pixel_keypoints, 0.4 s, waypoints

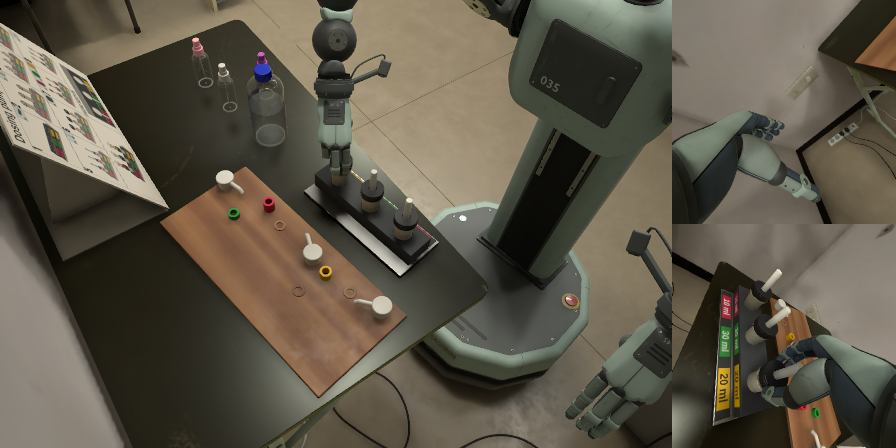R 9 -113 953, 1 54 84, -3 84 -54, 33, tips 13 16 105, 20 63 106, 5 62 105, -8 36 47. L 302 184 619, -1 56 83, 73 -57 39, 81, tips 13 10 103, 18 -89 104, 3 -89 105, -11 -90 102. Base. Camera 827, 1 -56 -83

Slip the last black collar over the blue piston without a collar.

R504330501504390497504416505t500508499i500496500m500497499r500500500 L814681500784696500737786500 B500500500
